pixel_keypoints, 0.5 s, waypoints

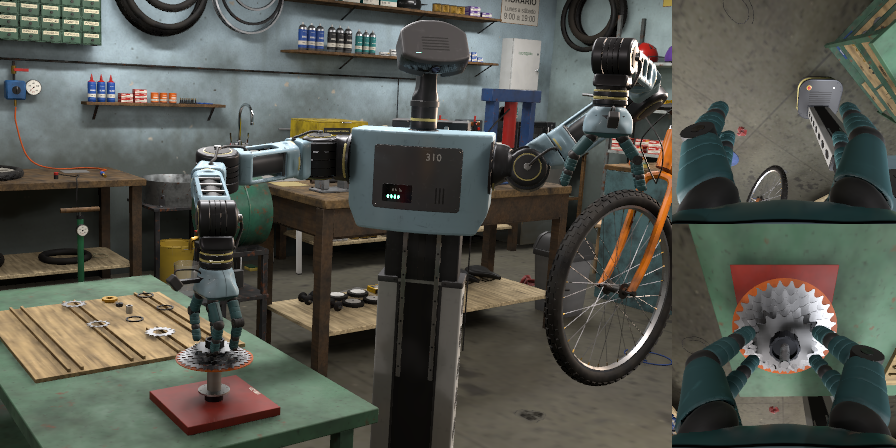R -219 207 1426, -4 98 17, -56 -17 81, 58, tips 19 -37 131, 19 37 131, -19 37 131, -19 -37 131. L 484 -79 1431, -4 98 18, -97 -8 23, 112, tips 19 66 131, 19 -66 131, -19 -66 131, -19 66 131. Base. Camera 595, 4 -98 -17

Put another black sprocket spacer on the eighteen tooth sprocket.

R381524493390630491370613495t500500500i500501500m500501500r500499500 B500500500
